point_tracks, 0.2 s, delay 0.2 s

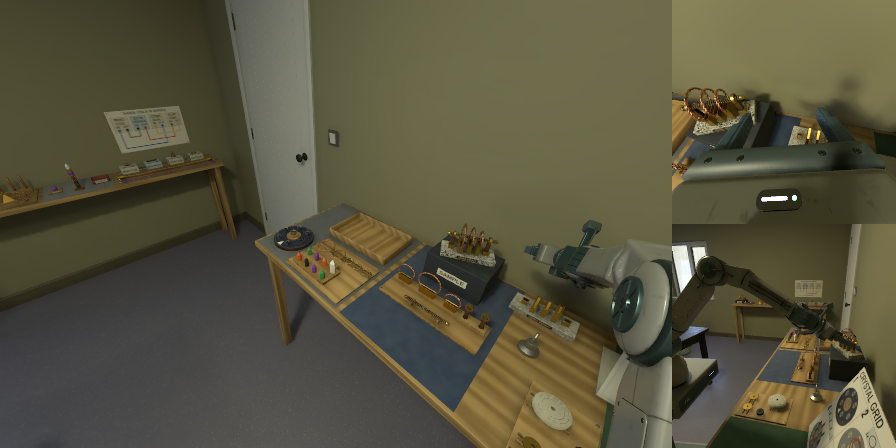R 601 90 722, 38 2 93, 88 29 -37, 93. Base. Camera 728, 0 -85 -53
0: (568.2, 259.8, 0.611)
1: (525.4, 248.2, 0.742)
2: (573.0, 261.8, 0.701)
base: (0.000, 0.000, 0.000)

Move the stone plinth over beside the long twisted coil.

0: (560.5, 279.6, 0.654)
1: (528.0, 271.2, 0.785)
2: (573.2, 288.6, 0.728)
